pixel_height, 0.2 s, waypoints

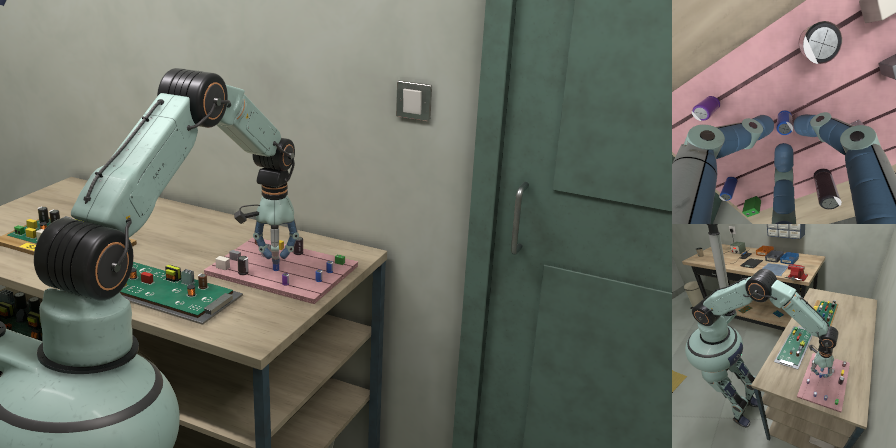R -135 865 1797, 0 100 -1, -3 1 100, 22, tips 0 -19 147, 16 9 146, -16 9 146. Base. Camera 918, 0 40 92, 100 -1 0

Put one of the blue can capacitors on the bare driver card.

R275258041500500500501t500500500i500500500m500500500
